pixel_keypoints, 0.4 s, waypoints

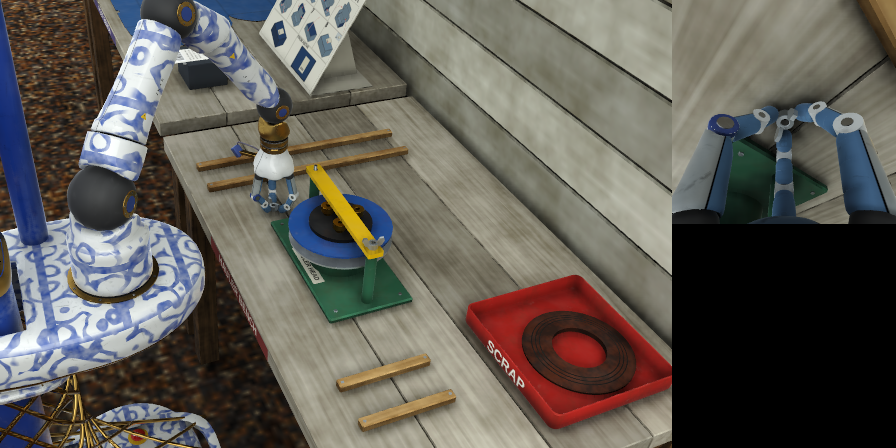R -141 -45 1774, -6 80 60, 80 -33 51, 22, tips 0 -15 147, 18 10 147, -18 11 147. Base. Camera 1063, 6 -79 -61

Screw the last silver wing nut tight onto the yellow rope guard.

R437403501433472504441468498t500510495i488492494m512492493 B500500500
